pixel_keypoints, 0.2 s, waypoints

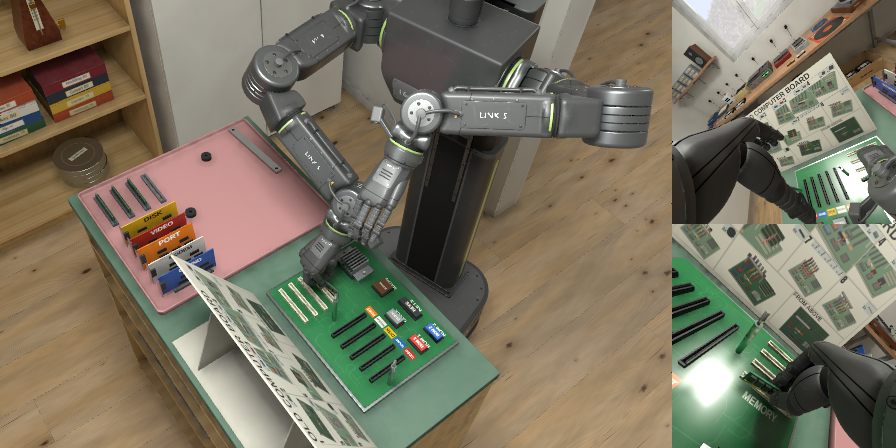R -30 116 1383, 4 58 82, -79 52 -33, 4, tips 12 29 105, 20 44 106, 5 46 105, -8 35 50, -18 34 46. L 60 -14 1135, -4 62 78, 61 -60 52, 81, tips 13 10 103, 18 -89 104, 3 -90 105, -11 -90 102, -24 -88 86. Base. Camera 1202, 4 -63 -78

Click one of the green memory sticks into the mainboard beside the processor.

R486533505488581502481586503t502506499i499498499m500498498r500500500l500500500 L540413500 B500500500
